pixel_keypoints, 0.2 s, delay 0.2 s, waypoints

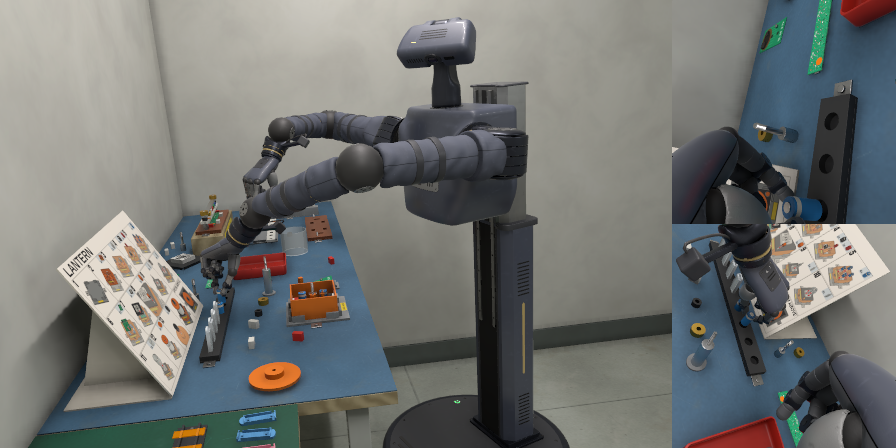R -192 -45 1625, 8 96 26, -64 25 -72, 14, tips 15 27 124, 16 68 125, 6 43 74, -10 40 66, -22 39 60. L -279 158 1432, -13 99 0, 76 10 -64, 4, tips 15 -33 124, 15 -61 125, 6 -44 67, -9 -40 59, -21 -39 54. Base. Camera 555, -9 -96 -26

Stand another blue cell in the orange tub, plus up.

R424409500435471502424476498t500500500i500499500m500501500r500500500l500500499 L400495481396571483392569480t501491498i501509497m500500497r499499497l500500500 B500500500
